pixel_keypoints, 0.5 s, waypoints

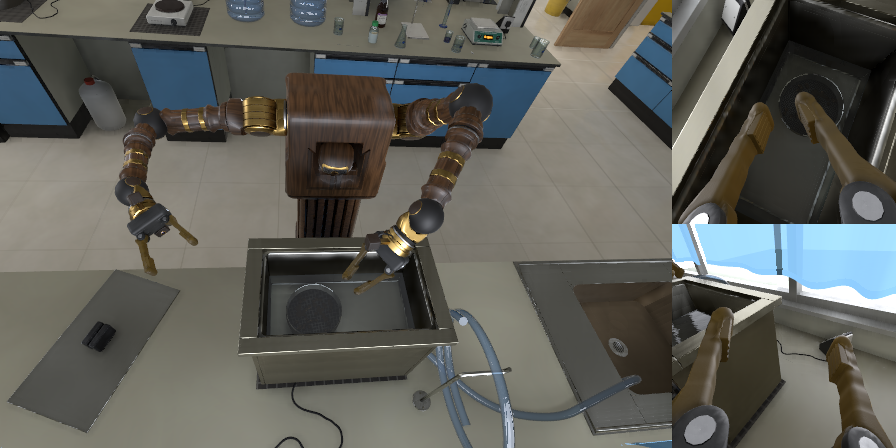R -365 67 740, 63 70 -35, -77 61 -17, 91. L 42 127 739, -66 68 32, -61 -73 31, 24. Camera 1080, 10 -61 -79

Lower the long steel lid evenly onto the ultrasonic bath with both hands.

R295538543323595537285620571 L537482576495527545503544522
